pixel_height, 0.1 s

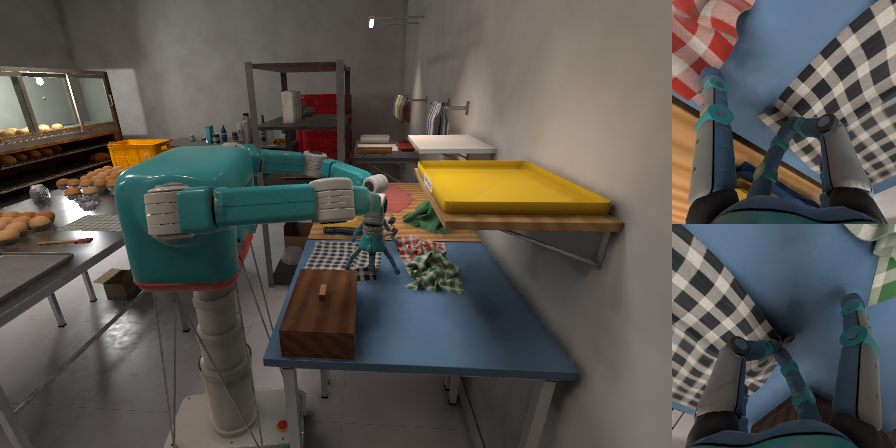R 102 535 933, 0 100 -1, -18 -1 -98, 0, tips 0 -16 121, 79 0 121, 0 -6 121, -76 0 121. L 131 538 1155, 0 100 0, -14 0 -99, 0, tips 0 14 121, 82 0 119, 0 7 120, -76 0 122. Base. Camera 567, -1 38 93, 100 2 0

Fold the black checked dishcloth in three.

R370267040499500500500t500526482i500500500m500467464r501500501 L372238036501500501500t500500502i514500489m500494504r479500487 B500500500
